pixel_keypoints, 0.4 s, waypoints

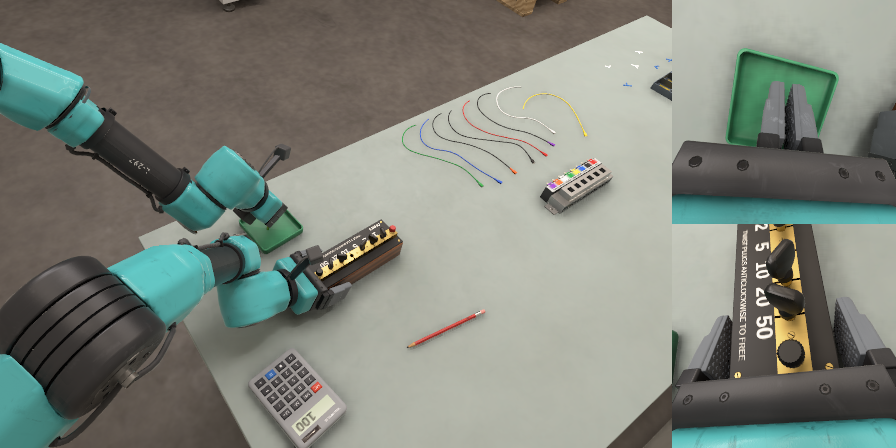R -16 96 931, 71 -16 68, 60 66 -46, 84. L -126 -25 988, 28 29 91, 69 60 -41, 5. Camera 821, 6 -61 -79

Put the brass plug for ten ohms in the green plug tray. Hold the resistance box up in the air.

R442597500 L411450501444490497431472504
